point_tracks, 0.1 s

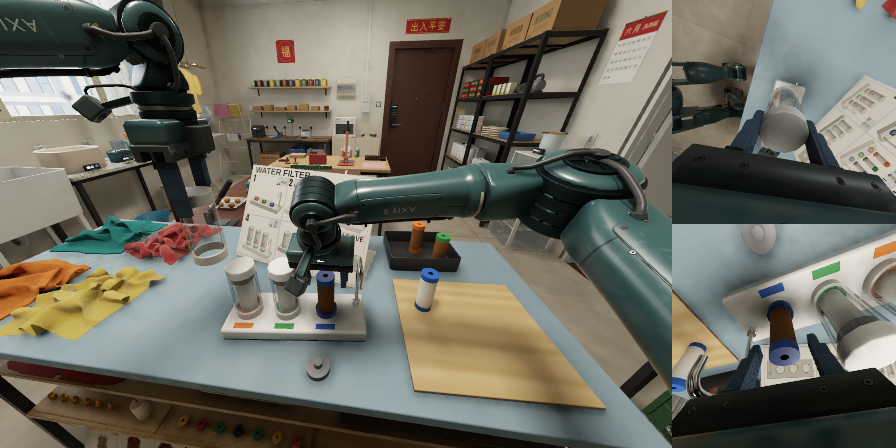R -21 115 461, 4 67 74, -99 -5 10, 63. L -226 -36 360, 0 89 46, -2 -46 89, 55. Base. Head -5 28. Camera 432, 0 -89 -46
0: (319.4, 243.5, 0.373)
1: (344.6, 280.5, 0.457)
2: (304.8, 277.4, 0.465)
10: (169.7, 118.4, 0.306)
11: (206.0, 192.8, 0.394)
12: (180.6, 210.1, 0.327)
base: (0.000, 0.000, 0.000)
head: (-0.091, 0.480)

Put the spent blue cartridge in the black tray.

0: (319.4, 243.8, 0.372)
1: (334.9, 280.0, 0.458)
2: (314.3, 278.4, 0.462)
10: (169.6, 118.1, 0.305)
11: (204.6, 193.6, 0.389)
12: (182.6, 208.5, 0.331)
